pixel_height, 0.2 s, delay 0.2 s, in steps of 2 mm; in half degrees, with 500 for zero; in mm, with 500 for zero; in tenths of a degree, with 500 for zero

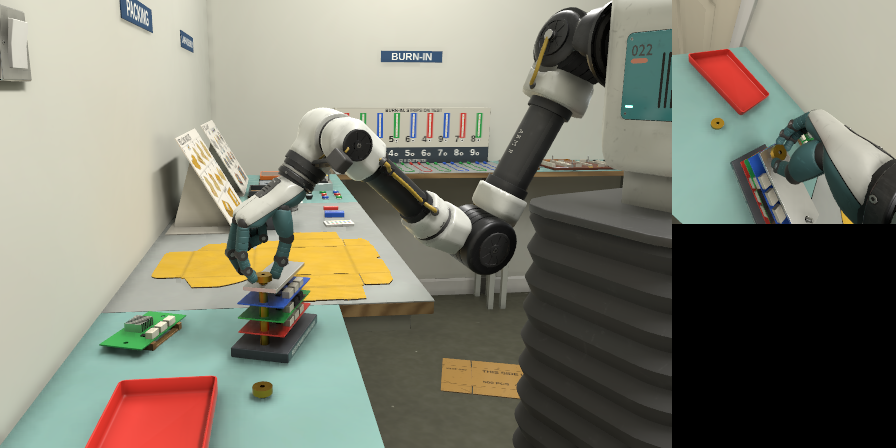R -106 258 815, 0 100 1, -93 0 -36, 19, tips 16 30 124, 23 65 125, 6 63 124, -10 41 57, -21 41 52. Base. Camera 1190, 0 22 97, 100 0 0

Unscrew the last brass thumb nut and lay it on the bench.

R262270466499399499485t499513496i499494499m500497499r500501499l500501499 B500500500
